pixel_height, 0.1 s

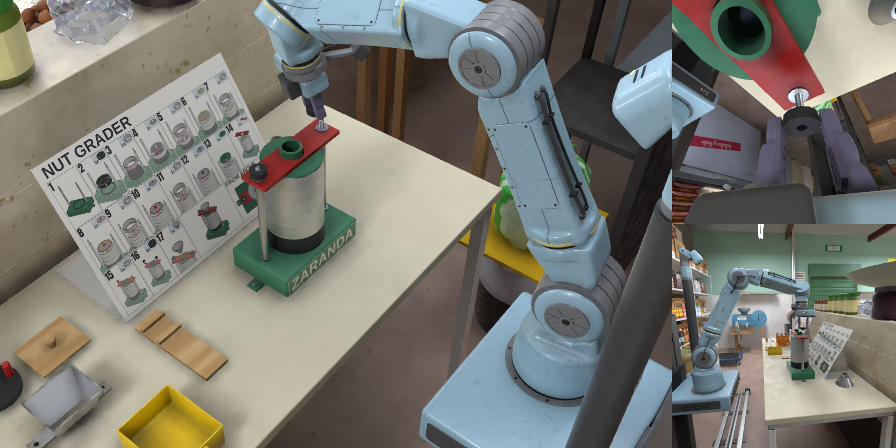R -30 803 1084, 20 97 12, -51 0 86, 29. Base. Camera 1091, 0 70 71, 100 0 0

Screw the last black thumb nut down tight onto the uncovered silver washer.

R320110284500500500471 B500500500
